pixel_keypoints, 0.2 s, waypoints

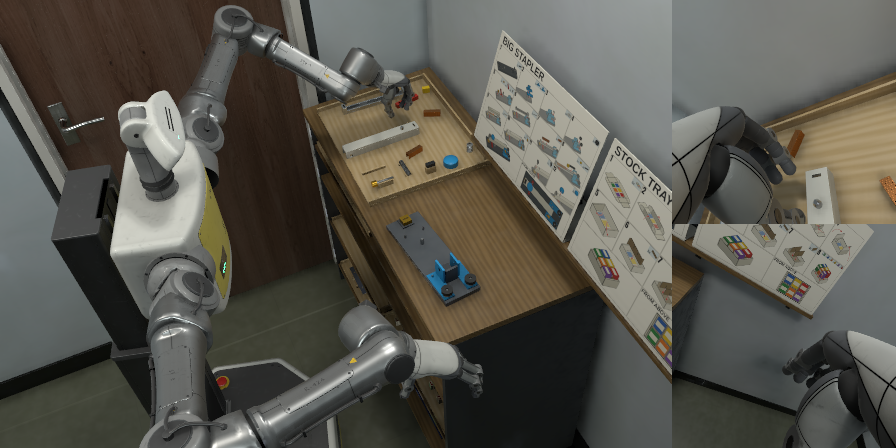R 182 286 1322, 13 68 72, 99 -15 -4, 104, tips 9 -10 133, 25 112 135, 7 113 135, -11 113 131. L 176 -326 2097, 13 68 72, -73 56 -39, 33, tips 15 -26 134, 26 -75 135, 6 -75 135, -11 -43 71. Base. Camera 1428, -13 -68 -72

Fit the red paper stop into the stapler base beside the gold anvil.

R598681500 L557269506554330504566312508t500499500i500500500m500500500r500500499 B500500500
